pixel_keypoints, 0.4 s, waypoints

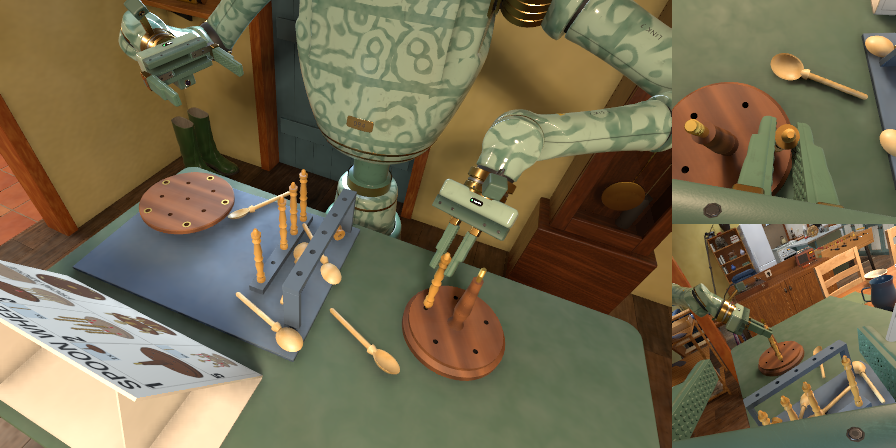R -213 -233 616, 71 57 -42, -71 56 -43, 110. L 167 63 582, -43 88 19, -78 -47 42, 14. Camera 581, 6 -72 -69

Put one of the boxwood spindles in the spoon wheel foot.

R333247500 L642466516597562511609571521
